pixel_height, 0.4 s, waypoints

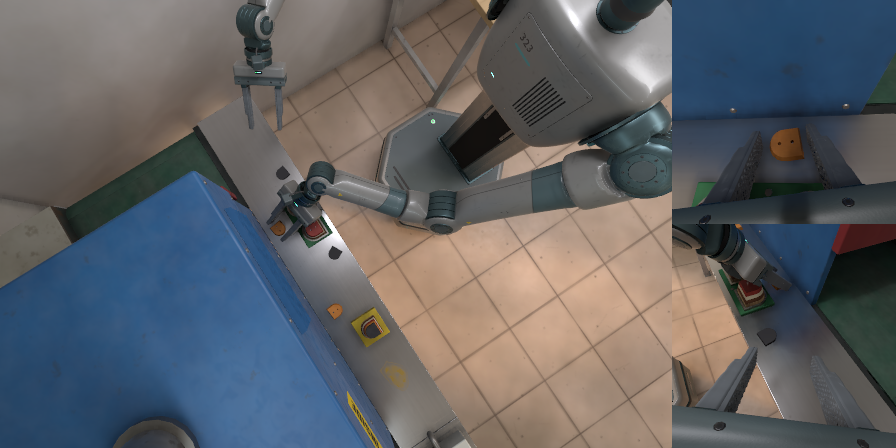R -191 1008 382, -3 73 -69, -100 0 4, 68. L -168 1126 94, -53 71 -45, -65 1 76, 57. Base. Camera 1143, 1 100 10, 100 -1 0

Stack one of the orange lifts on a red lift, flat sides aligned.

R265123135 L277228022500502500473 B500500500
